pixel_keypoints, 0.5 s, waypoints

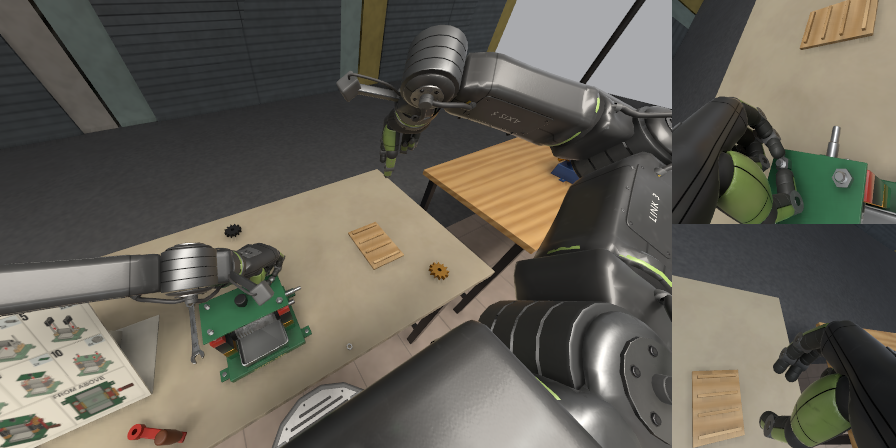R 111 -129 482, -1 68 74, 12 -73 67, 38, tips 15 21 124, 23 74 125, 6 73 125, -10 40 66, -21 39 59. L -149 132 518, 0 69 73, -39 67 -63, 3, tips 18 -34 104, 19 -60 104, 7 -44 71, -10 -40 63, -21 -40 57. Base. Head -28 47. Camera 1422, 0 -68 -73

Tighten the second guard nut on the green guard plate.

R562321501551420506550400497t500500500i500500500m500501500r500500500l500500500 L421537492436593488434573502t500507502i497492505m500500504r500500503l500500502 B500500500
